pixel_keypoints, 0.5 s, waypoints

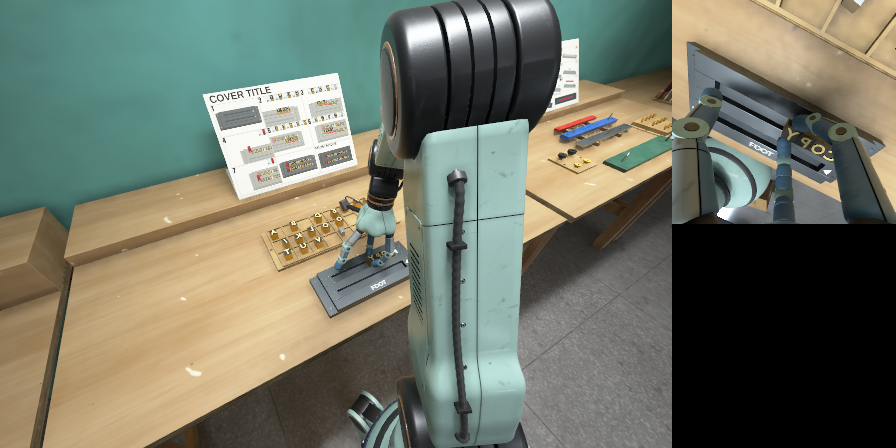R 81 84 690, -9 85 52, 91 -14 39, 64, tips 0 -82 147, 17 10 146, -16 9 147. Base. Camera 577, 0 -72 -69

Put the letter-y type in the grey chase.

R540487501515555498548545503t500500500i508504501m494504499
